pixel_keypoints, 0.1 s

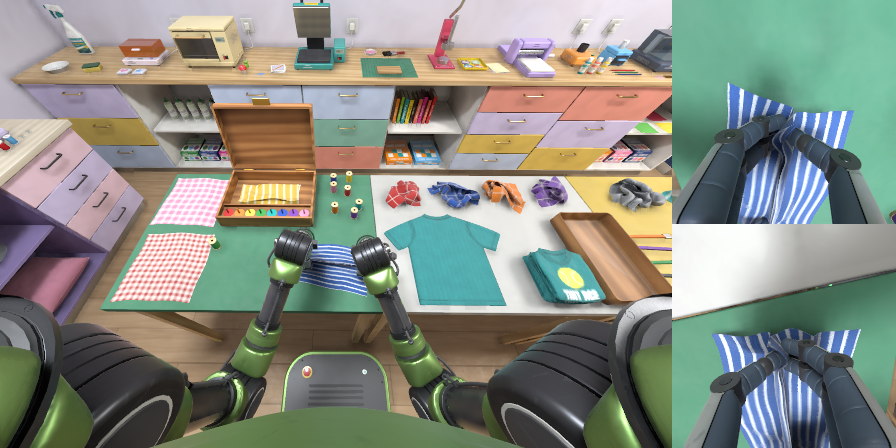R 89 146 766, 0 57 82, -12 81 -57, 0, tips 0 -6 144, 12 5 146, -12 5 146. L -97 126 779, 0 57 82, 6 -82 57, 0, tips 0 8 144, 12 -6 147, -12 -5 147. Base. Head 0 55. Camera 1532, 0 -57 -82

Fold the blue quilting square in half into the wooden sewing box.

R531535482527557485527565485t500530478i500475485m500474484 L465524483t500471481i500526485m500527485 B500500500 E500500
